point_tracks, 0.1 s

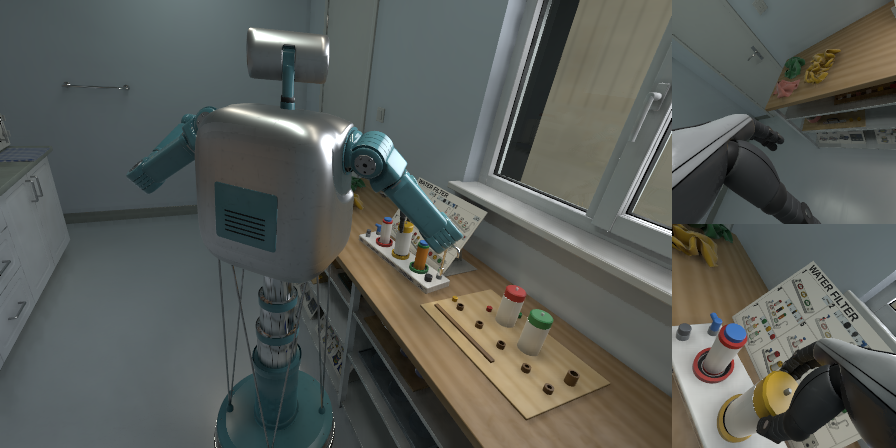R 276 10 1376, -10 90 43, 59 -30 75, 53, tips 16 12 125, 23 80 126, 6 80 125. L -486 -229 1451, -8 90 43, -38 37 -85, 96, tips 15 12 123, 21 -106 124, 4 -106 125. Base. Camera 741, 8 -90 -43
0: (410.7, 197.5, 1.324)
1: (400.6, 228.4, 1.349)
2: (408.7, 222.9, 1.403)
3: (0.016, 0.012, 0.125)
4: (0.023, 0.080, 0.126)
5: (0.006, 0.080, 0.125)
10: (216.8, 139.3, 1.399)
11: (209.0, 171.5, 1.401)
12: (227.5, 164.9, 1.500)
13: (0.015, 0.012, 0.123)
14: (0.021, -0.106, 0.124)
15: (0.004, -0.106, 0.125)
base: (0.000, 0.000, 0.000)

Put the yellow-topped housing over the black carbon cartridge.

0: (410.3, 199.5, 1.327)
1: (401.1, 229.7, 1.358)
2: (407.6, 225.2, 1.401)
3: (0.016, 0.034, 0.121)
4: (0.022, 0.068, 0.124)
5: (0.006, 0.069, 0.123)
10: (216.7, 139.3, 1.399)
11: (209.0, 171.5, 1.401)
12: (227.5, 164.9, 1.500)
